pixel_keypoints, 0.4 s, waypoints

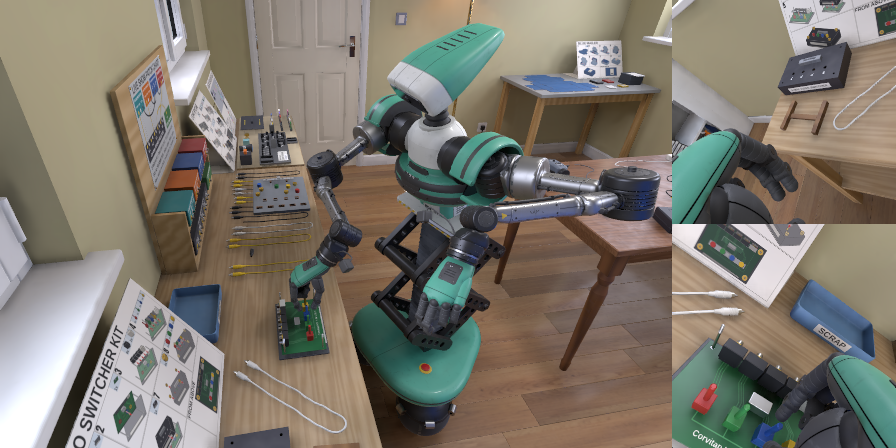R -75 210 1053, 1 88 47, -98 9 -15, 9, tips 15 30 124, 15 64 126, 6 43 74, -10 41 64, -22 39 59. L 192 192 820, -2 84 54, 61 -42 68, 22, tips 15 -28 124, 24 -65 125, 7 -65 125, -10 -40 66, -21 -39 59. Base. Camera 805, 1 -84 -54

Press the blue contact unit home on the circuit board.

R468572511476628511464630510t500500500i500500500m500500501r500500502l500500500 L603572500598633498590648503t500500500i500501500l500500500 B500500500
